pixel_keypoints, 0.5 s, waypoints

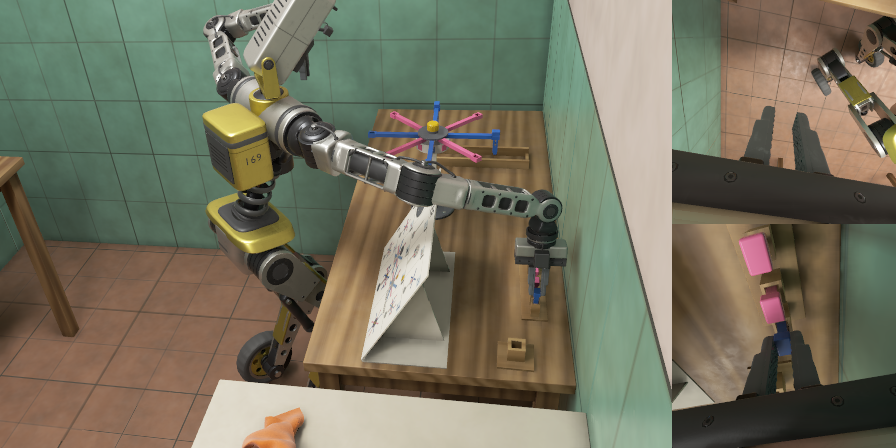R 467 152 1607, 4 92 40, 98 4 -18, 15. L -96 -464 2143, 8 82 57, -23 57 -79, 20. Base. Camera 1165, -8 -81 -58

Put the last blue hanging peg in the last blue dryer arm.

R702482478694554477702554480 B500500500
